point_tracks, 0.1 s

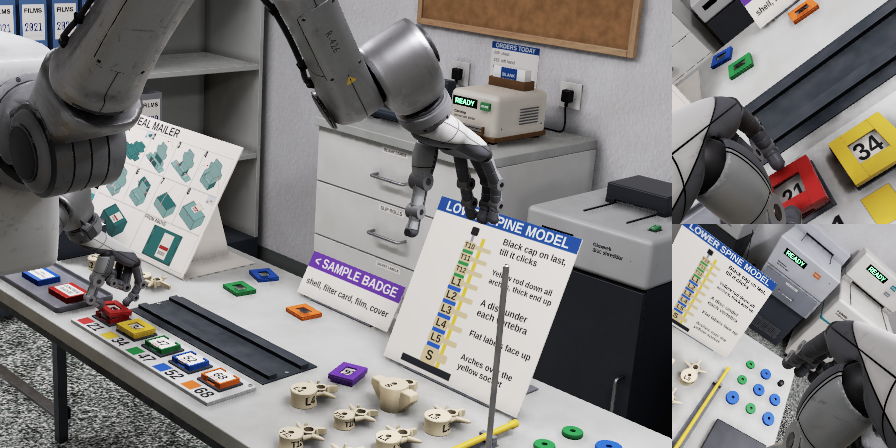R 134 -8 1365, -5 96 29, 77 -15 63, 104, tips 9 -10 133, 25 112 135, 7 113 135, -11 113 131. L -409 150 2018, -11 98 19, -75 4 -67, 24, tips 15 -22 122, 17 -76 124, 7 -48 68, -11 -46 60. Base. Camera 782, 5 -96 -29
0: (450.2, 122.4, 1.330)
1: (406.4, 224.3, 1.326)
2: (476.3, 210.0, 1.404)
3: (0.009, -0.010, 0.133)
4: (0.025, 0.112, 0.135)
5: (0.007, 0.113, 0.135)
6: (-0.011, 0.113, 0.131)
10: (118.4, 241.0, 1.996)
11: (102.7, 305.4, 2.004)
12: (123.8, 303.2, 2.033)
13: (0.015, -0.022, 0.122)
14: (0.017, -0.076, 0.124)
15: (0.007, -0.048, 0.068)
16: (-0.011, -0.046, 0.060)
base: (0.000, 0.000, 0.000)

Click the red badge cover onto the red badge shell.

0: (450.2, 122.3, 1.330)
1: (406.3, 224.3, 1.326)
2: (476.3, 209.9, 1.404)
10: (115.7, 241.7, 2.001)
11: (104.5, 306.0, 2.011)
12: (118.4, 304.6, 2.030)
13: (0.016, -0.036, 0.119)
14: (0.019, -0.063, 0.120)
15: (0.007, -0.049, 0.068)
16: (-0.011, -0.046, 0.061)
